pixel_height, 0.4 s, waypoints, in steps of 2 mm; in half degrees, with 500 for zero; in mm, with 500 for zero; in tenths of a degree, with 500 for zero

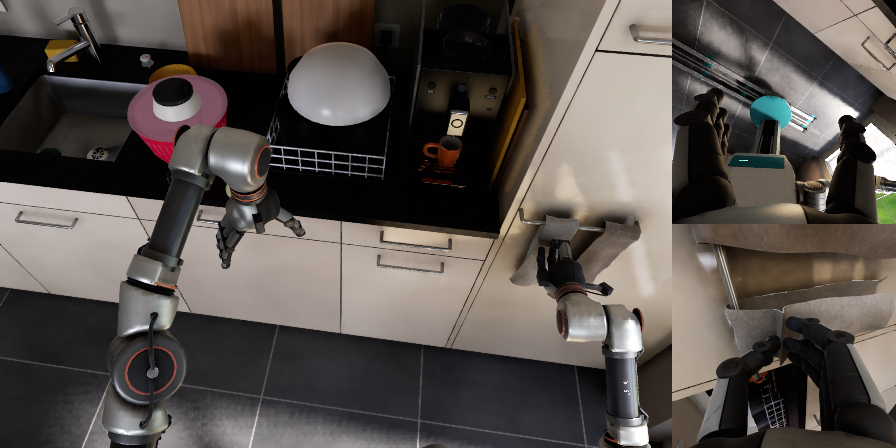R 500 968 616, 14 34 93, -5 94 -34, 0, tips 0 -12 145, 23 11 147, 0 6 142, -23 11 147. L -146 779 516, 0 100 0, 94 0 33, 126, tips 0 76 145, 23 -74 147, 0 -74 147, -23 -74 147. Base. Camera 1917, 0 81 58, 100 1 0

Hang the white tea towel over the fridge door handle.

R553248475500500500524t500487500i500510499m500511504r500509499 L260240569 B500500500
